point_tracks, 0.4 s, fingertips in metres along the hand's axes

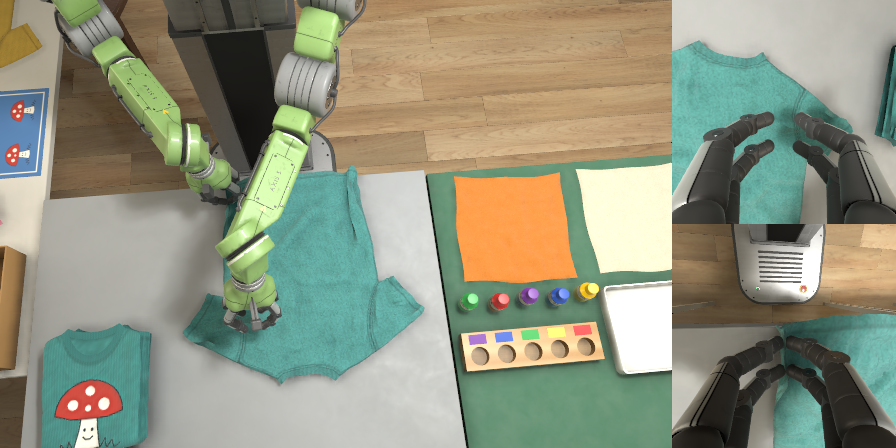R -256 -72 1238, 13 31 94, 98 -16 -8, 0, tips 19 -7 147, 18 9 148, -18 10 146, -18 -6 146. L -167 188 1067, -8 61 79, -97 14 -20, 22, tips 19 19 147, 18 -19 147, -18 -19 147, -18 19 147. Base. Camera 1179, 0 -32 -95
0: (206.2, 171.6, 1.125)
1: (220.6, 193.0, 1.238)
2: (228.9, 191.5, 1.237)
3 thumb: (0.019, -0.007, 0.147)
4 index: (0.018, 0.009, 0.148)
5 middle: (-0.018, 0.010, 0.146)
6 ring: (-0.018, -0.006, 0.146)
10: (248.6, 286.3, 0.972)
11: (241.3, 318.7, 1.063)
12: (262.1, 315.1, 1.071)
13 thumb: (0.019, 0.019, 0.147)
14 index: (0.018, -0.019, 0.147)
15 middle: (-0.018, -0.019, 0.147)
16 ring: (-0.018, 0.019, 0.147)
base: (0.000, 0.000, 0.000)

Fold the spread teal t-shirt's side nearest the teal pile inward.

0: (203.8, 173.1, 1.125)
1: (220.7, 193.3, 1.239)
2: (228.8, 191.8, 1.236)
3 thumb: (0.018, 0.026, 0.125)
4 index: (0.018, -0.036, 0.113)
5 middle: (-0.018, -0.032, 0.116)
6 ring: (-0.018, 0.036, 0.114)
10: (211.1, 294.4, 0.973)
11: (207.1, 327.6, 1.062)
12: (228.1, 323.3, 1.071)
